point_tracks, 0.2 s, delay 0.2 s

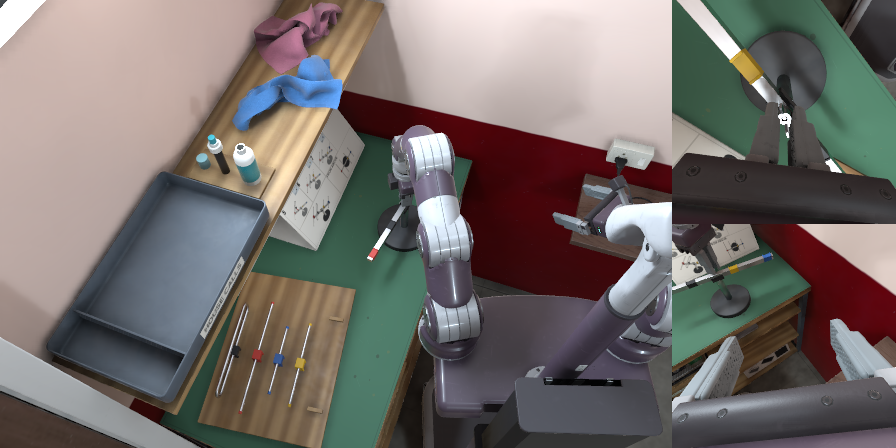R 556 -45 1300, -43 -26 87, 75 -63 19, 94. L 193 -70 1552, 9 52 85, 19 83 -52, 15. Base. Camera 1475, -9 -51 -86
0: (618.3, 216.3, 1.196)
1: (556.9, 219.2, 1.290)
2: (589.8, 188.5, 1.311)
10: (405.1, 172.0, 1.449)
11: (406.0, 202.7, 1.543)
12: (402.7, 192.6, 1.561)
base: (0.000, 0.000, 0.000)

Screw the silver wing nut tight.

0: (618.1, 216.2, 1.196)
1: (556.8, 219.1, 1.290)
2: (589.7, 188.4, 1.311)
10: (404.7, 172.1, 1.449)
11: (399.7, 201.4, 1.547)
12: (407.8, 193.6, 1.557)
